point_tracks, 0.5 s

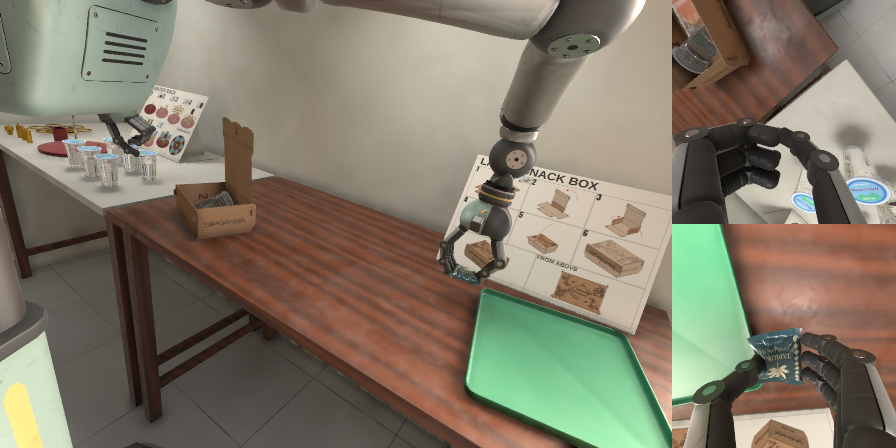R 262 92 703, -24 91 34, -83 -37 42, 39, tips 0 -29 145, 23 28 147, 0 27 147, -23 27 147. L -564 -206 971, 17 86 47, -98 20 -2, 0, tips 0 0 145, 23 -11 108, 0 -11 108, -23 -11 108. Base. Camera 400, 13 -92 -38
0: (486.8, 214.2, 0.663)
1: (478.4, 274.8, 0.691)
2: (450.0, 262.5, 0.715)
3: (0.000, -0.029, 0.145)
4: (0.023, 0.028, 0.147)
5: (0.000, 0.027, 0.147)
6: (-0.023, 0.027, 0.147)
10: (113.8, 105.8, 0.914)
11: (130.5, 150.4, 0.971)
12: (137.5, 149.0, 0.971)
13: (0.000, 0.000, 0.145)
14: (0.023, -0.011, 0.108)
15: (0.000, -0.011, 0.108)
16: (-0.023, -0.011, 0.108)
base: (0.000, 0.000, 0.000)

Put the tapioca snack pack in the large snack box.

0: (422.4, 196.8, 0.685)
1: (413.6, 256.0, 0.713)
2: (388.5, 244.0, 0.734)
4: (0.023, 0.028, 0.146)
10: (113.8, 105.8, 0.914)
11: (130.5, 150.4, 0.970)
12: (137.5, 149.0, 0.971)
